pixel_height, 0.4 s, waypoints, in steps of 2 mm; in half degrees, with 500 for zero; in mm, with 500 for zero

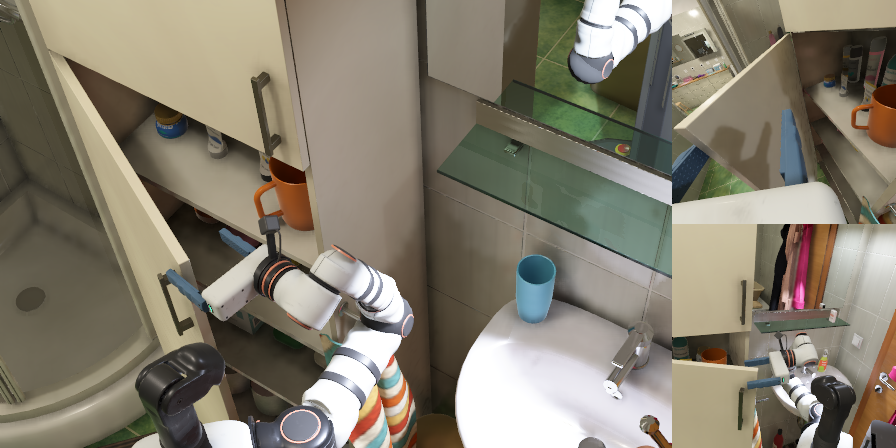R -290 1320 1070, -68 13 72, 73 -1 69, 96. Camera 2631, -7 77 64, 100 9 0

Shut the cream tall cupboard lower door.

R241233656498508496500
